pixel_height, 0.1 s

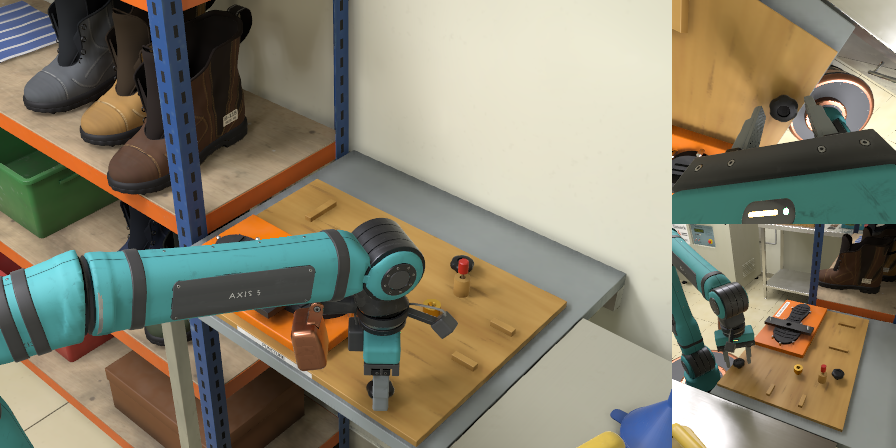R 53 942 926, 0 100 0, -4 0 -100, 55. Camera 981, -1 58 81, 100 1 0

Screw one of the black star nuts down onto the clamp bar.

R379386035500500500500
